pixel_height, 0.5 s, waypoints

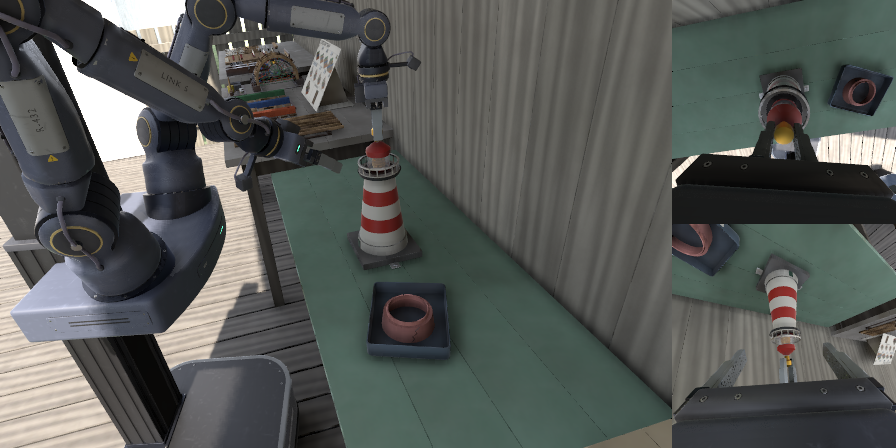R -78 327 789, 53 61 58, -74 0 67, 110. L 63 336 943, 1 100 0, -1 0 -100, 26. Base. Camera 661, -5 52 85, 99 10 0

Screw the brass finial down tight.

R313160334 L377132325500558501475 B500500500
